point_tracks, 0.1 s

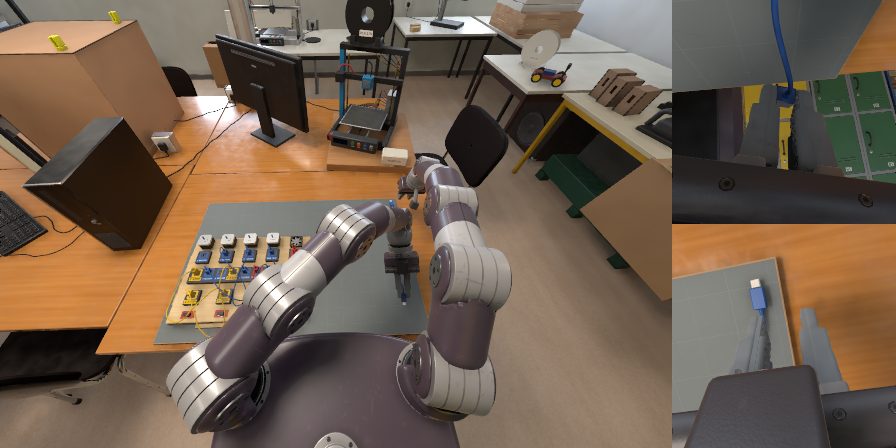R 271 -113 930, -1 25 97, 100 -2 2, 27. L 202 205 706, 12 97 20, 97 -8 -23, 14. Base. Camera 763, 0 -62 -79
0: (414.0, 181.7, 0.813)
1: (397.8, 194.5, 0.929)
2: (409.5, 194.2, 0.930)
10: (399.7, 253.6, 0.682)
11: (408.3, 291.4, 0.702)
12: (396.7, 291.5, 0.709)
base: (0.000, 0.000, 0.000)

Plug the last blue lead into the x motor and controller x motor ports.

0: (404.7, 184.1, 0.843)
1: (390.1, 195.8, 0.959)
2: (401.5, 195.6, 0.960)
10: (384.4, 246.2, 0.682)
11: (391.9, 283.3, 0.707)
12: (385.1, 283.1, 0.714)
